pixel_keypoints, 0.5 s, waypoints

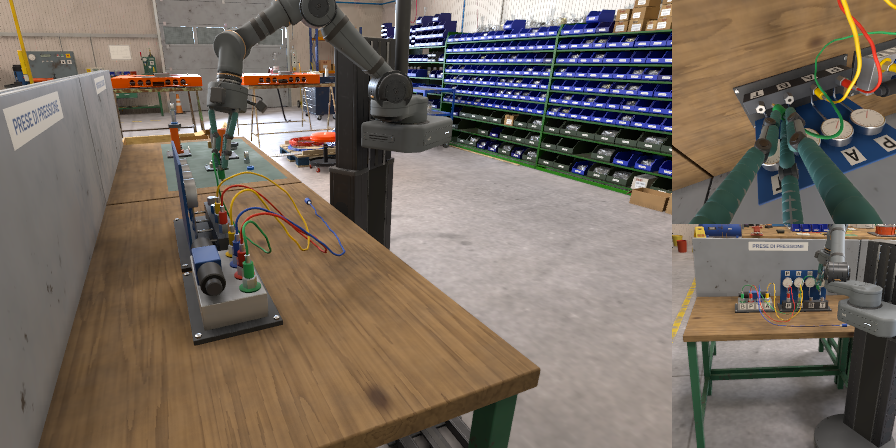R -300 -159 1103, -12 99 11, 78 16 -60, 11. Base. Camera 432, -1 -93 -36

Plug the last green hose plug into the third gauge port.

R390369524378433489383433492 B501500500
